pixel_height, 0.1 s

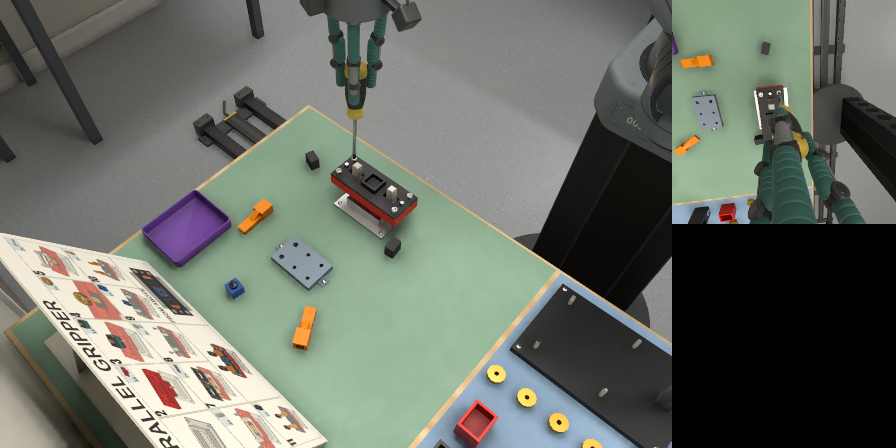R 9 571 651, -1 100 1, 10 -1 100, 35. Base. Camera 809, -3 82 57, 100 3 0

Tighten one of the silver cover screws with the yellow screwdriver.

R353085235499562499488 B500500500
